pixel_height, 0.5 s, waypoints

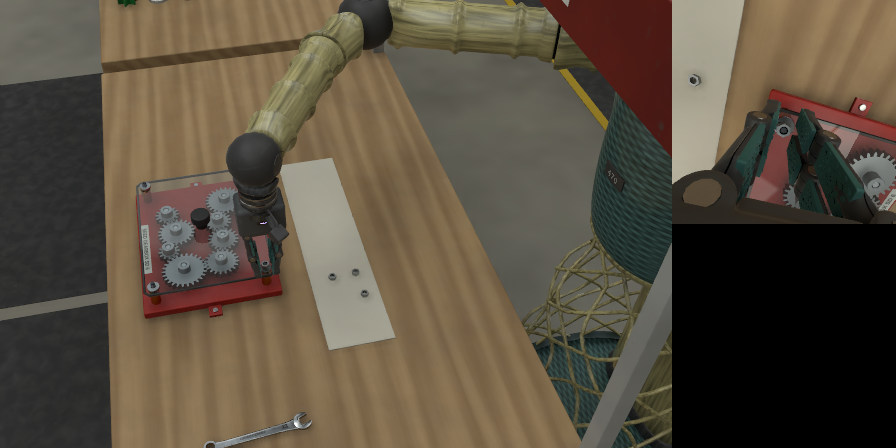R -124 1012 923, 1 100 -1, -97 1 -23, 20. Base. Camera 1090, 0 71 71, 100 0 0

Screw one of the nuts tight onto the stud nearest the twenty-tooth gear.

R264258078499386500500 B500500500
